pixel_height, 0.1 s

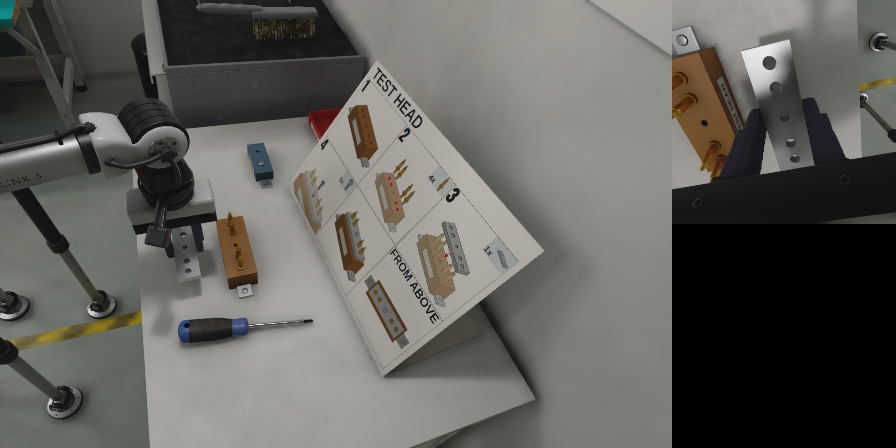R -172 557 388, 1 100 -1, -94 1 -33, 34. Camera 617, 10 77 63, 99 -13 0

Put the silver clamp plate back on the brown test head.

R184226106500500501466
